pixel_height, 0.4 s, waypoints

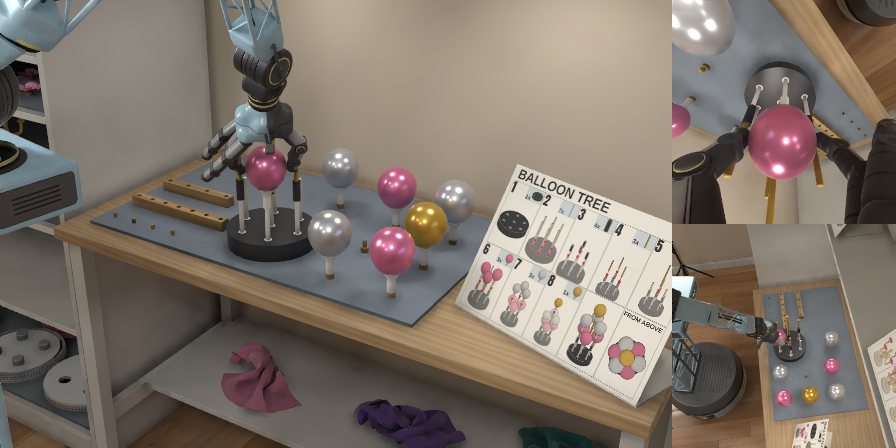R -146 687 1731, -5 90 42, -99 1 -13, 83, tips 0 -57 176, 30 119 162, 0 50 178, -30 118 162. Camera 910, 0 43 90, 100 0 0

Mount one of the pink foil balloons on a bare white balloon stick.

R264164224500500500502t500499500i500501500m500501500r500499500
